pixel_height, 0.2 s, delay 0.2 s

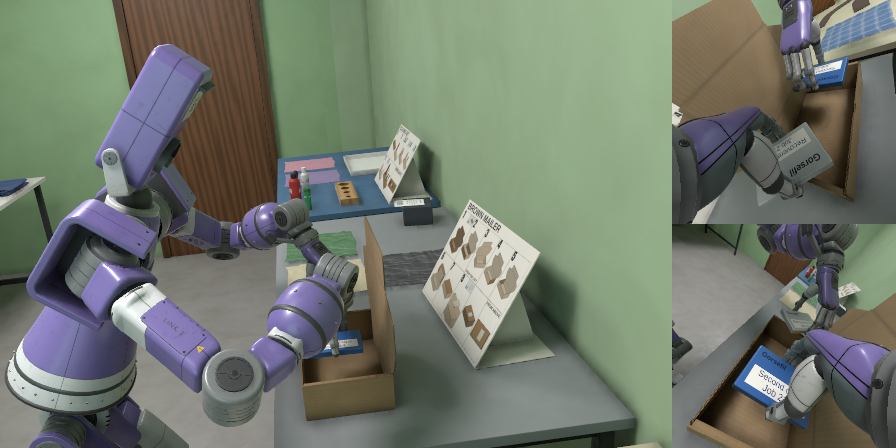R -64 643 1119, 0 100 1, -8 -1 100, 72, tips 15 5 124, 21 92 126, 4 92 125, -13 92 122. L -82 641 1320, 0 100 0, -76 0 65, 72, tips 15 -4 125, 21 -91 126, 4 -91 125, -12 -91 121. Base. Camera 779, -3 33 95, 100 9 0

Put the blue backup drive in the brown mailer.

R340344114500500500485t501532496i499482500m500489499r500495500 L326296138500500500485t499468496i499517500m500512499r501506500
